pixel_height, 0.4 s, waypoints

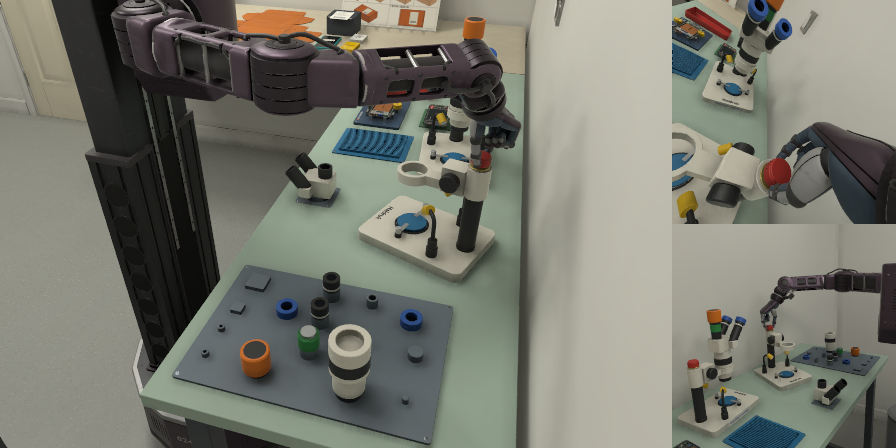R 251 437 802, -4 100 0, 75 3 66, 15, tips 8 20 105, 17 58 106, 6 38 58, -8 35 52, -19 34 47. Base. Camera 651, 0 59 81, 100 0 0

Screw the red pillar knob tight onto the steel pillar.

R481156214501500499504t507497500i494504500m500500499r500500499l500500499 B500500500
